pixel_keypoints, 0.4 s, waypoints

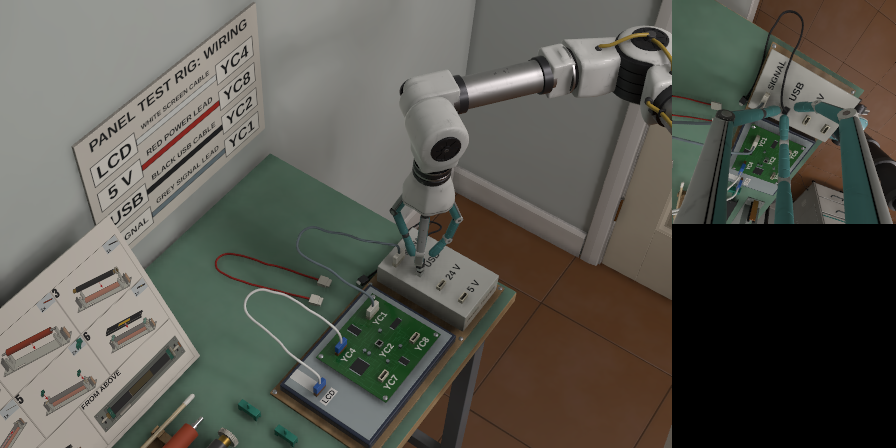R 142 52 1689, -3 64 77, 77 50 -39, 16, tips 0 -13 200, 21 12 200, -5 3 200. Base. Camera 1437, 0 -63 -78

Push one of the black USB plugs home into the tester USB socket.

R589475501574536500589551501t500500500i500500500m500500500 B500500500
